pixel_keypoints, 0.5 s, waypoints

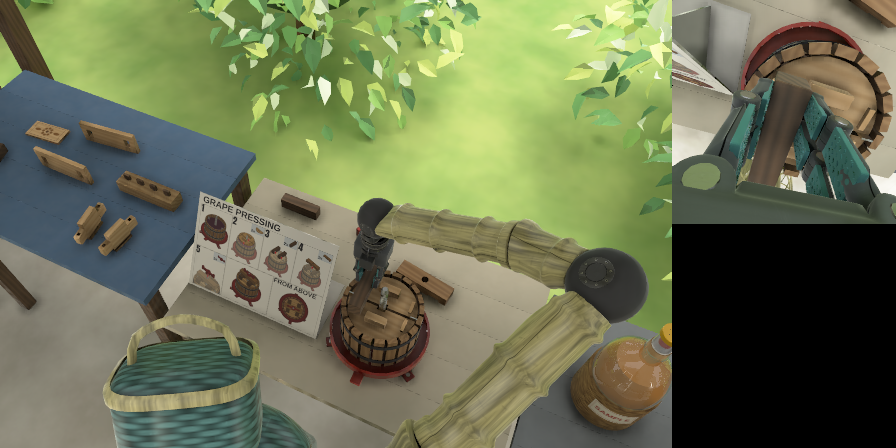R 84 121 1394, -2 58 81, 91 35 -23, 32. Base. Camera 2207, 0 -59 -81

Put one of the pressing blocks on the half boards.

R537533502530570499538575505 B500500500
